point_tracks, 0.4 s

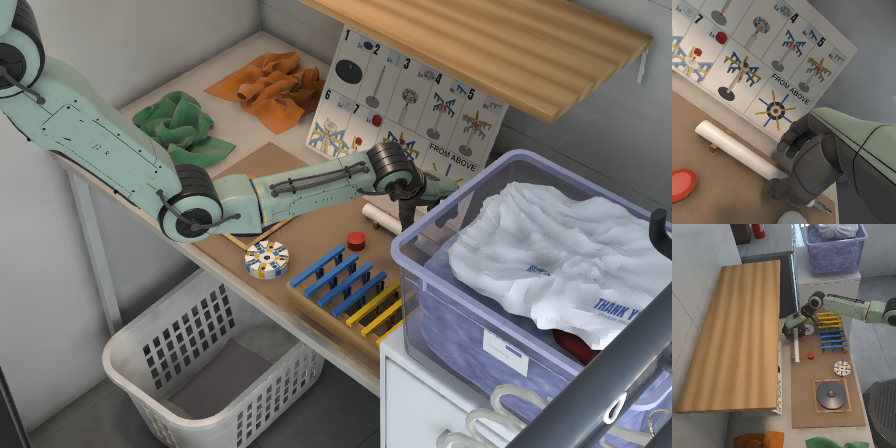R 166 3 1994, 3 73 68, 69 -51 51, 45, tips 20 24 148, 31 88 150, 8 88 149, -14 48 80. Camera 1437, -3 -73 -68
0: (424.7, 176.1, 1.913)
1: (411.8, 233.6, 1.978)
2: (434.4, 216.1, 2.011)
3: (0.020, 0.024, 0.148)
4: (0.031, 0.088, 0.150)
5: (0.008, 0.088, 0.149)
6: (-0.014, 0.048, 0.080)

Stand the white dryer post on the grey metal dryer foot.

0: (424.8, 180.4, 1.921)
1: (412.0, 237.6, 1.986)
2: (434.6, 220.0, 2.019)
3: (0.020, 0.024, 0.149)
4: (0.031, 0.089, 0.150)
5: (0.008, 0.087, 0.150)
6: (-0.014, 0.049, 0.080)
